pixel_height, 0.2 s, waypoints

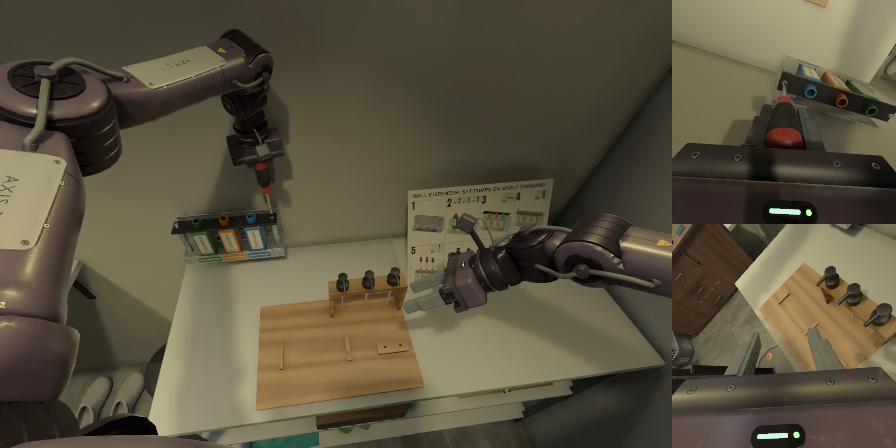R 143 502 284, -74 67 5, 40 38 83, 56. L -175 466 579, -1 100 8, -94 2 -33, 29. Base. Head 16 47. Camera 810, 0 73 68, 100 0 0

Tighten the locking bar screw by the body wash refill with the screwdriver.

R413295308 L263179342500536503471 B500500500
